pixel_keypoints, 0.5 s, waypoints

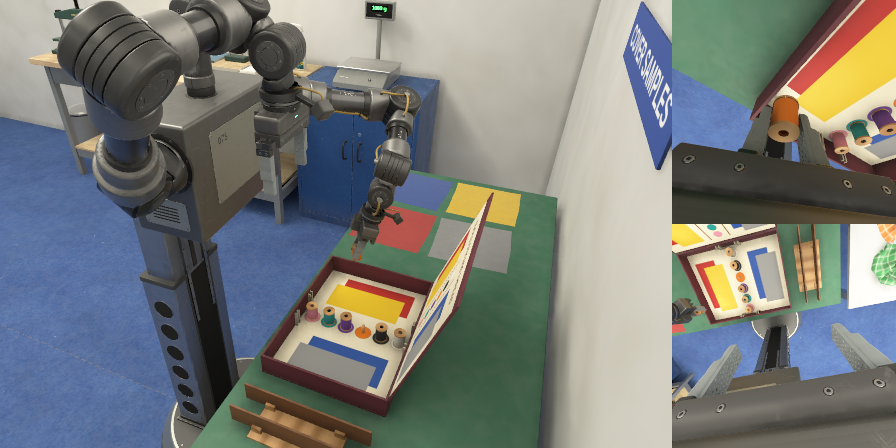R -88 -92 837, 0 83 56, -37 52 -77, 110. L 59 80 1391, -31 79 53, 2 56 -83, 31. Base. Camera 1752, 0 -83 -56

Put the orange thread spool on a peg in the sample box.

R445324500 L542566364526626373526608371 B500500500
